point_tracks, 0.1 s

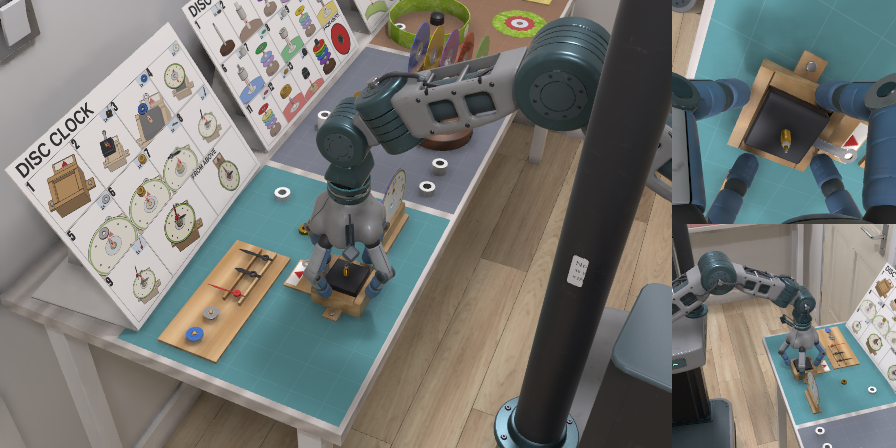R 17 71 1209, 0 73 69, -72 -48 50, 77, tips 0 -49 157, 47 0 157, 0 48 157, -47 0 157. Base. Camera 920, -1 -73 -68
0: (347.4, 211.7, 1.127)
1: (370.4, 286.9, 1.185)
2: (323.5, 254.2, 1.234)
3: (0.000, -0.049, 0.157)
4: (0.047, 0.000, 0.157)
5: (0.000, 0.048, 0.157)
6: (-0.047, 0.000, 0.157)
base: (0.000, 0.000, 0.000)

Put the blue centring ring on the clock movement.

0: (348.1, 206.5, 1.122)
1: (370.5, 281.9, 1.180)
2: (324.5, 250.0, 1.228)
3: (0.000, -0.048, 0.157)
5: (0.000, 0.046, 0.157)
